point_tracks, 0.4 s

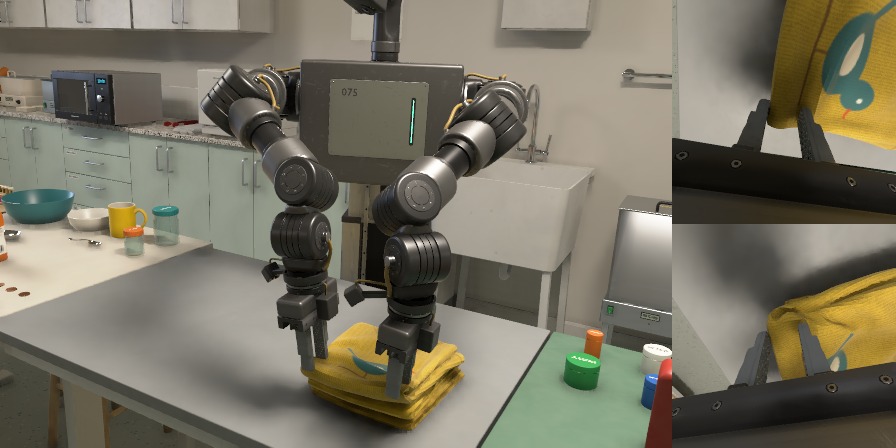R -35 216 1001, 9 96 28, 49 -28 82, 32. L 95 240 932, -8 92 38, 48 -29 82, 33. Base. Camera 1318, 3 -96 -27
0: (306.1, 287.5, 0.967)
1: (305.2, 363.5, 0.979)
2: (321.9, 348.7, 1.022)
10: (408.1, 312.6, 0.886)
11: (404.8, 372.8, 0.953)
12: (390.7, 390.5, 0.910)
base: (0.000, 0.000, 0.000)

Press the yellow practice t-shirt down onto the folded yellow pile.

0: (307.3, 280.7, 0.967)
1: (299.2, 359.6, 0.960)
2: (317.2, 348.9, 1.008)
10: (409.1, 304.8, 0.885)
11: (400.6, 373.4, 0.937)
12: (386.2, 386.1, 0.891)
